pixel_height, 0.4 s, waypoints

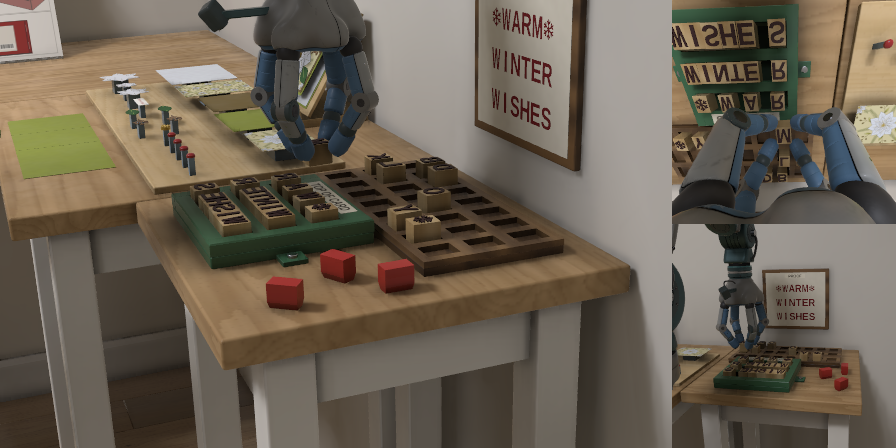R -31 267 1048, 1 100 0, 45 -1 89, 30, tips 0 -25 158, 25 0 157, 0 25 158, -24 0 157. Base. Camera 337, -1 33 94, 100 4 0

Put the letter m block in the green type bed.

R277145061500497501496t500502500i500500500m500498500r501500499 B500500500
